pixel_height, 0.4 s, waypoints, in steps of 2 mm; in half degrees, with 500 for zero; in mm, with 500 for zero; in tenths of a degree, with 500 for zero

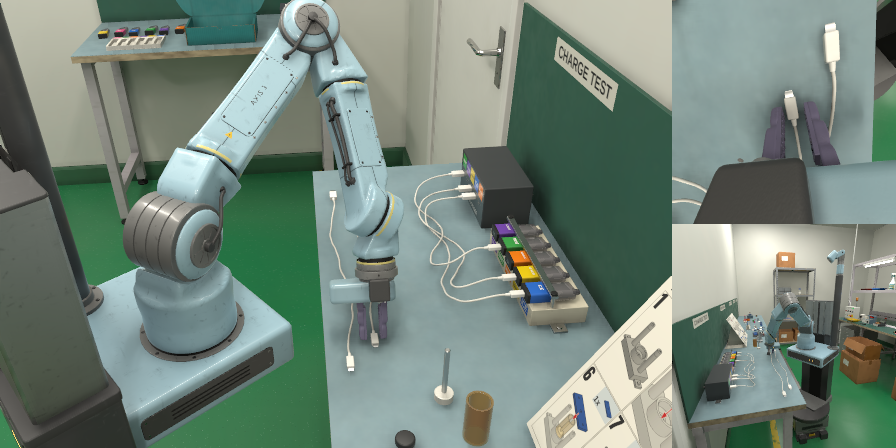R 48 709 778, 3 91 -42, -100 0 -7, 21. Base. Camera 1525, -2 54 84, 100 3 0

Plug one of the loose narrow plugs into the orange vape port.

R378329408500500500479 B500500500
